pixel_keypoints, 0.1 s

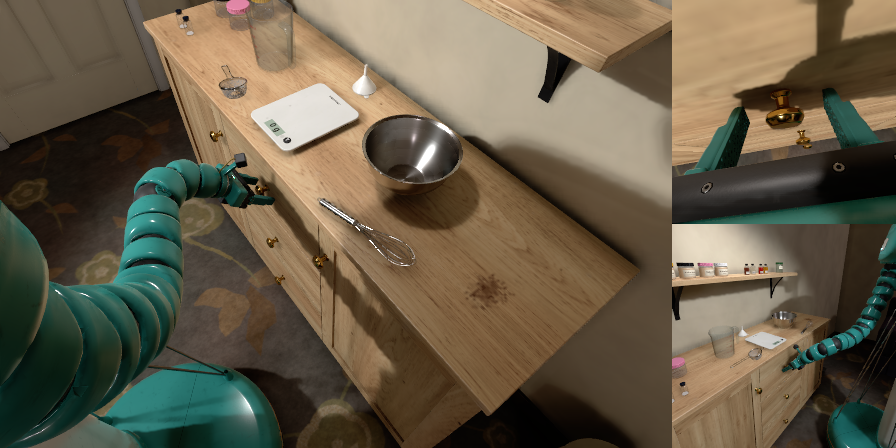R -192 -85 1051, 57 6 82, 59 66 -46, 72. Camera 882, 1 -59 -80

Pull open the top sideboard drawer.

R388441500420441491430459509
